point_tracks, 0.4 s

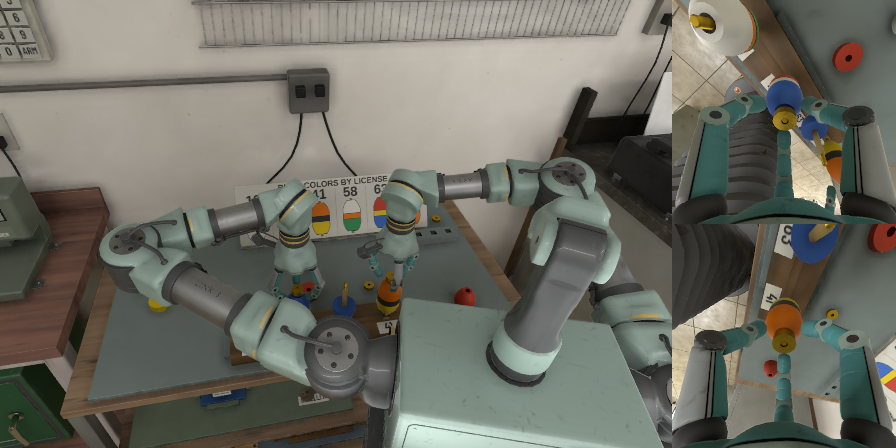R 129 121 965, -3 77 63, -2 -63 77, 46, tips 0 -31 146, 27 15 146, -27 16 147. L -87 146 927, -3 77 63, -10 -63 77, 47, tips 0 31 146, 27 -16 147, -27 -15 146. Base. Camera 890, 3 -77 -63
0: (397.2, 236.1, 0.889)
1: (392.8, 286.1, 0.940)
2: (389.3, 265.2, 0.991)
3: (0.000, -0.031, 0.146)
4: (0.027, 0.015, 0.146)
5: (-0.027, 0.016, 0.147)
10: (294.1, 248.9, 0.851)
11: (295.3, 277.8, 0.952)
12: (296.2, 300.3, 0.901)
13: (0.000, 0.031, 0.146)
14: (0.027, -0.016, 0.147)
15: (-0.027, -0.015, 0.146)
base: (0.000, 0.000, 0.000)

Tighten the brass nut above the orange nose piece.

0: (396.9, 236.5, 0.889)
1: (396.8, 280.7, 0.953)
2: (385.0, 270.9, 0.976)
3: (0.000, -0.018, 0.144)
4: (0.014, 0.008, 0.142)
5: (-0.013, 0.008, 0.143)
10: (293.9, 248.7, 0.851)
11: (283.3, 282.9, 0.939)
12: (308.6, 294.3, 0.915)
